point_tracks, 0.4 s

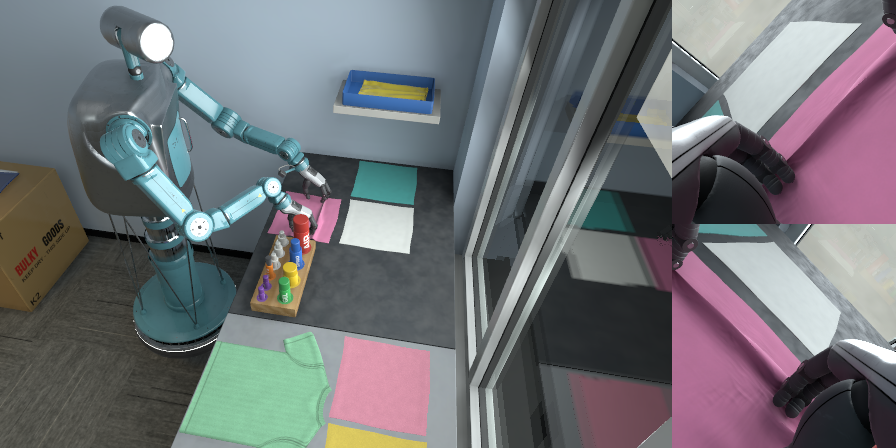R -124 20 1711, -2 73 68, 99 10 -9, 42, tips 15 18 125, 21 75 125, 4 76 125. L -80 -103 1845, -2 73 68, -97 -19 18, 43, tips 15 -17 125, 21 -75 125, 4 -75 125. Base. Camera 1193, 2 -73 -68
0: (299.8, 203.2, 1.629)
1: (292.5, 227.5, 1.713)
2: (309.4, 229.3, 1.708)
3: (0.015, 0.018, 0.125)
4: (0.021, 0.075, 0.125)
5: (0.004, 0.076, 0.125)
10: (314.1, 172.1, 1.763)
11: (306.9, 195.3, 1.850)
12: (322.2, 198.2, 1.839)
13: (0.015, -0.017, 0.125)
14: (0.021, -0.075, 0.125)
15: (0.004, -0.075, 0.125)
base: (0.000, 0.000, 0.000)

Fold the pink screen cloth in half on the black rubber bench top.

0: (298.9, 203.8, 1.631)
1: (293.1, 228.3, 1.715)
2: (307.0, 229.7, 1.710)
3: (0.016, 0.024, 0.125)
4: (0.021, 0.070, 0.125)
5: (0.004, 0.071, 0.125)
10: (313.1, 172.4, 1.767)
11: (307.6, 196.0, 1.853)
12: (320.2, 198.2, 1.844)
13: (0.015, -0.023, 0.125)
14: (0.021, -0.070, 0.125)
15: (0.004, -0.070, 0.125)
